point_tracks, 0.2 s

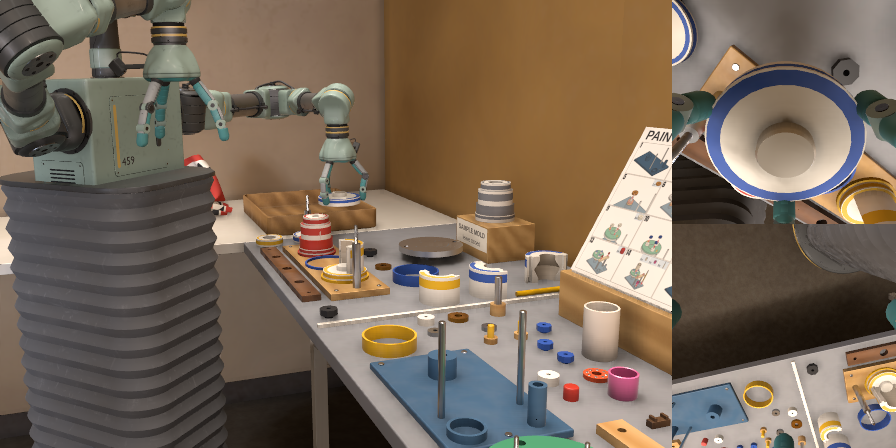R -275 -154 1231, 2 98 21, 46 -20 86, 142, tips 0 -82 147, 71 41 147, -71 41 147. L 7 -73 1843, 3 98 21, 100 -2 -5, 101, tips 0 60 147, 50 -29 147, -50 -29 147. Base. Camera 473, -2 -98 -21
0: (170.1, 61.5, 1.205)
1: (141.9, 137.6, 1.161)
2: (204.1, 129.3, 1.301)
3: (0.000, -0.082, 0.147)
4: (0.071, 0.041, 0.147)
5: (-0.071, 0.041, 0.147)
10: (336.7, 148.0, 1.818)
11: (361.4, 194.2, 1.841)
12: (314.3, 195.1, 1.846)
13: (0.000, 0.060, 0.147)
14: (0.050, -0.029, 0.147)
15: (-0.050, -0.029, 0.147)
base: (0.000, 0.000, 0.000)

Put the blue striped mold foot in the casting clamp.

0: (169.9, 61.5, 1.205)
1: (141.8, 137.7, 1.161)
2: (204.0, 129.2, 1.301)
10: (331.5, 144.4, 1.737)
11: (352.4, 194.5, 1.742)
12: (312.6, 192.3, 1.783)
13: (0.000, 0.042, 0.146)
14: (0.029, -0.015, 0.146)
15: (-0.028, -0.015, 0.145)
base: (0.000, 0.000, 0.001)
